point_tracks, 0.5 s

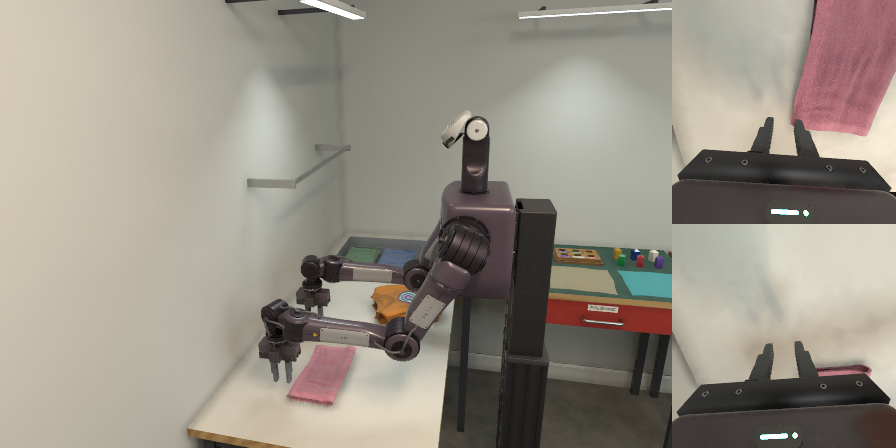R -74 344 1727, 6 95 30, 96 3 -26, 30. L -156 448 1423, 6 95 31, 96 3 -26, 29. Base. Camera 1713, -4 -95 -31
0: (311.8, 289.3, 1.691)
1: (307.4, 319.6, 1.733)
2: (320.9, 320.8, 1.720)
10: (277.9, 340.3, 1.386)
11: (289.6, 377.3, 1.417)
12: (273.9, 375.4, 1.430)
base: (0.000, 0.000, 0.000)

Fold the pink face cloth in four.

0: (311.7, 289.4, 1.691)
1: (307.4, 319.7, 1.734)
2: (320.8, 320.8, 1.721)
10: (273.4, 347.4, 1.353)
11: (285.4, 385.2, 1.383)
12: (269.4, 383.2, 1.396)
base: (0.001, -0.035, 0.000)
